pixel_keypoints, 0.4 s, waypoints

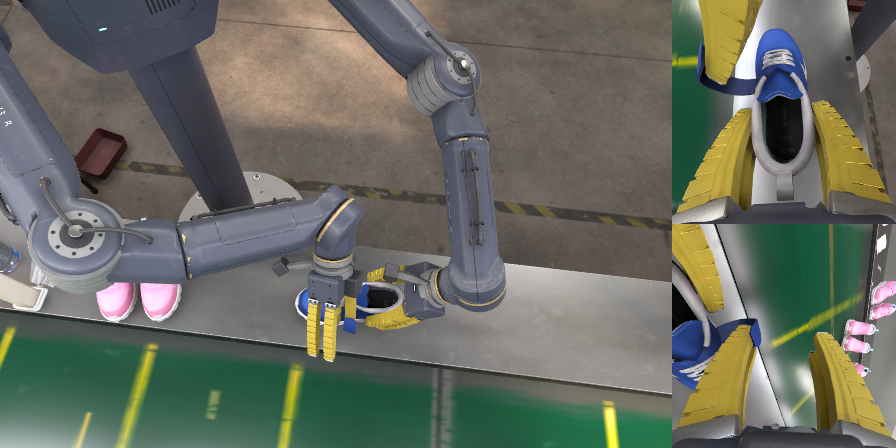R -6 204 819, 0 90 44, -39 40 -83, 71. L 79 154 916, -64 27 72, 7 -91 40, 67. Camera 952, 0 -40 -91

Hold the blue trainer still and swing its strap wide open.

R495601507504661504485706511 L584599499539589495537638504
